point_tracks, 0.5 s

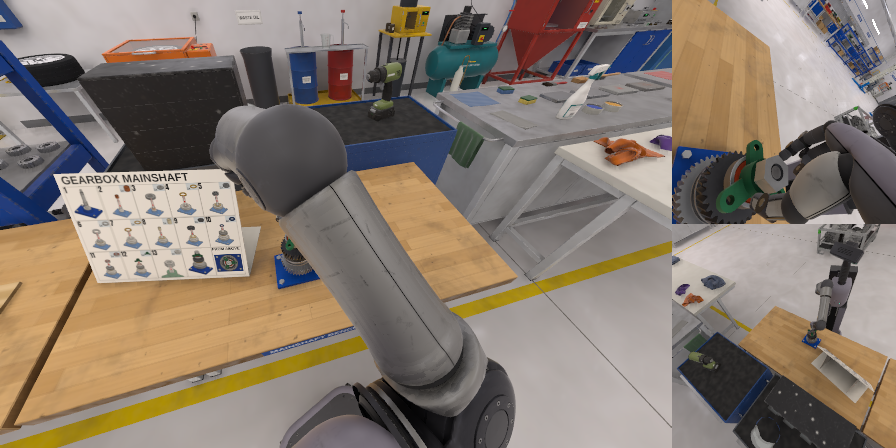R -103 6 532, 1 67 74, 91 30 -28, 28, tips 13 12 104, 12 67 105, 6 37 59, -8 34 52. Base. Head -35 48. Camera 584, 0 -67 -74
0: (282.4, 185.4, 0.443)
1: (283.1, 222.5, 0.539)
2: (300.3, 228.7, 0.525)
3: (0.013, 0.012, 0.104)
4: (0.012, 0.067, 0.105)
5: (0.006, 0.037, 0.059)
6: (-0.008, 0.034, 0.052)
base: (0.000, 0.000, 0.000)
head: (-0.613, 0.837)

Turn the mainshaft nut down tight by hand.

0: (283.1, 184.9, 0.444)
1: (281.7, 226.0, 0.531)
2: (301.7, 223.8, 0.536)
3: (0.013, 0.011, 0.104)
5: (0.006, 0.037, 0.062)
6: (-0.008, 0.034, 0.055)
head: (-0.610, 0.836)
